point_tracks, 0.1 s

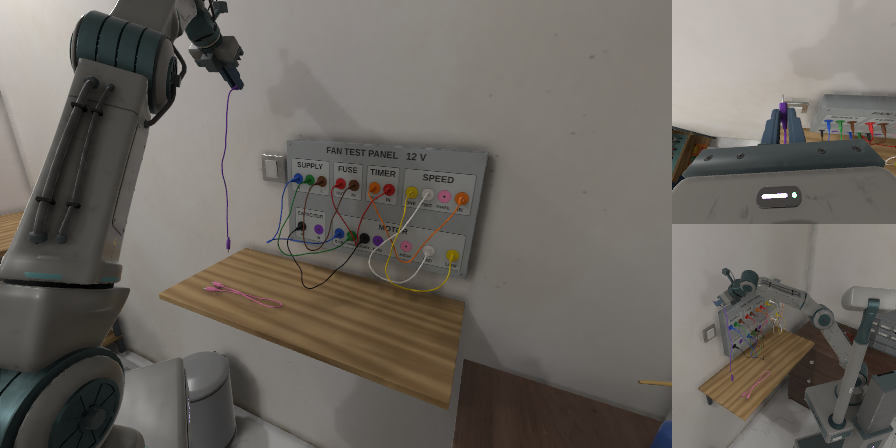R -265 -372 825, 20 37 91, 96 13 -26, 10. Base. Camera 487, 2 -94 -34
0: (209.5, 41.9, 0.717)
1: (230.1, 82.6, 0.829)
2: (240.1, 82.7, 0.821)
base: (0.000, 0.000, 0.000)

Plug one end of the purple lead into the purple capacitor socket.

0: (209.5, 41.9, 0.717)
1: (231.8, 82.6, 0.828)
2: (238.3, 82.7, 0.823)
